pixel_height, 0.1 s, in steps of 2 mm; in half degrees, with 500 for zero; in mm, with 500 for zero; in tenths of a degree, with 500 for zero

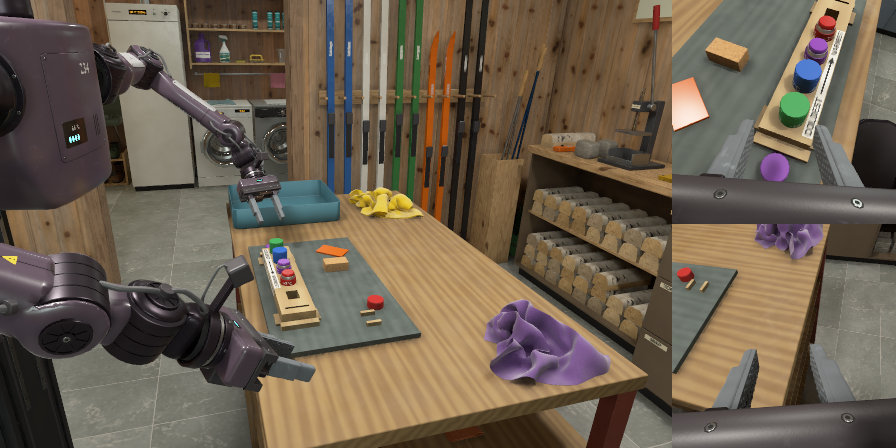R -50 381 493, 68 57 46, 56 0 -83, 45. L -173 434 1171, 40 66 -64, -84 0 -54, 52. Base. Camera 1414, 0 36 93, 100 -1 0

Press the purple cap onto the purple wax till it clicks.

R293359517 L269218485497517498501 B500500500
